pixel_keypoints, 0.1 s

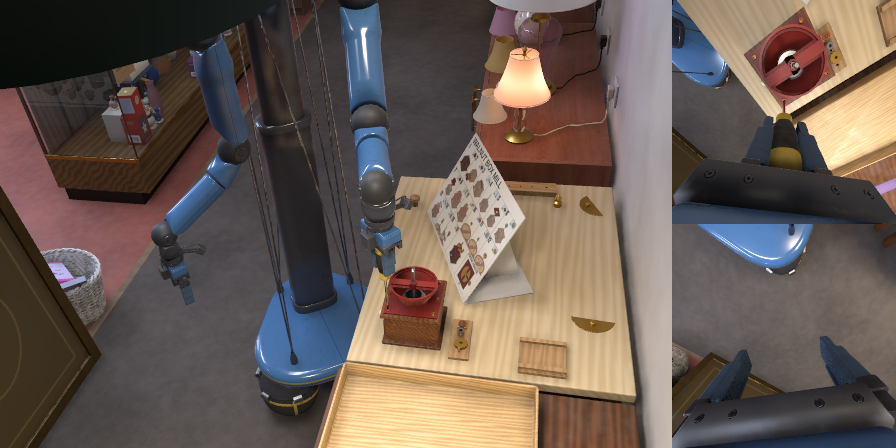R -471 205 2077, 10 78 61, 53 48 -70, 94. L 113 98 1580, 11 79 61, 53 47 -71, 30. Base. Camera 2111, -10 -78 -61

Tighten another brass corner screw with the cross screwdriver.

R338554500 L543501500551563509543559492 B500500500
